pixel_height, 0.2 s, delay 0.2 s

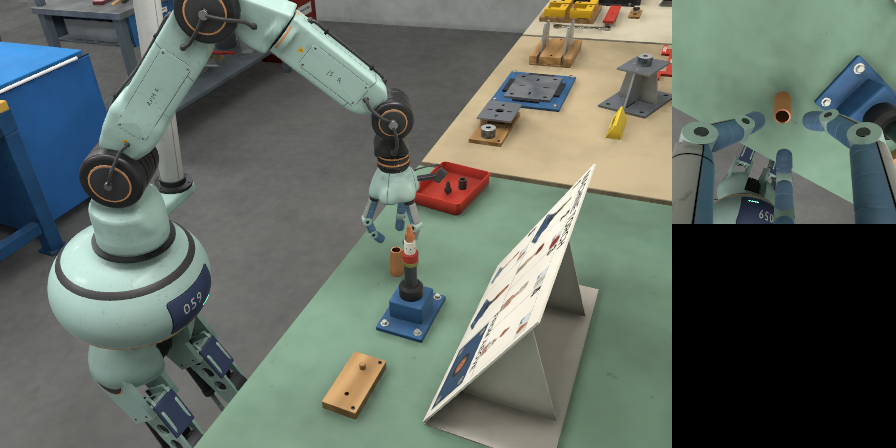R 57 703 1013, -1 100 0, -34 -1 -94, 43, tips 0 -30 146, 26 15 146, -25 15 146. Base. Camera 803, -5 55 83, 100 9 0

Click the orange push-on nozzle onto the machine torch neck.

R395239081500500499501t500500500i500500500m499501500
